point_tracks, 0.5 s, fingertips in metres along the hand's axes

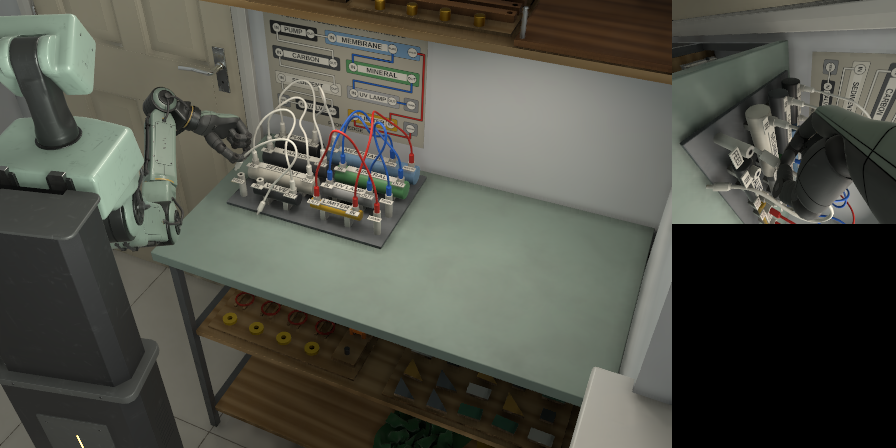R -238 -171 1938, 67 74 1, 47 -43 77, 0, tips 22 48 130, 25 64 130, 8 54 75, -13 52 68. Base. Camera 1249, -4 -76 -65
0: (214.5, 124.6, 1.937)
1: (242.8, 159.8, 1.931)
2: (247.1, 157.0, 1.946)
3 thumb: (0.022, 0.048, 0.130)
4 index: (0.025, 0.064, 0.130)
5 middle: (0.008, 0.054, 0.075)
6 ring: (-0.013, 0.052, 0.068)
base: (0.000, 0.000, 0.000)

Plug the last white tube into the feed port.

0: (211.8, 129.7, 1.952)
1: (243.2, 159.3, 1.930)
2: (247.6, 156.6, 1.945)
3 thumb: (0.027, 0.073, 0.113)
4 index: (0.030, 0.042, 0.115)
6 ring: (-0.014, 0.052, 0.067)
